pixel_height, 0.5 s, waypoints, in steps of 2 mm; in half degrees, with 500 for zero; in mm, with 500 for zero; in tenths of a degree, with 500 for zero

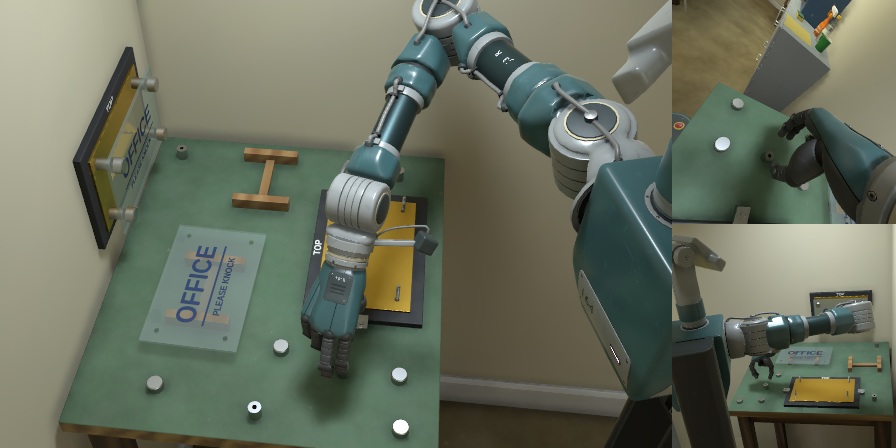R 22 1003 688, 0 100 0, -31 0 -95, 44, tips 15 20 124, 24 77 125, 6 81 125, -10 40 65, -22 39 59. Base. Camera 1919, 1 73 68, 100 -1 0

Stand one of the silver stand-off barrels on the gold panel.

R341354451500500500487t499507501i499493501m500491501r500499500l501500501 B500500500
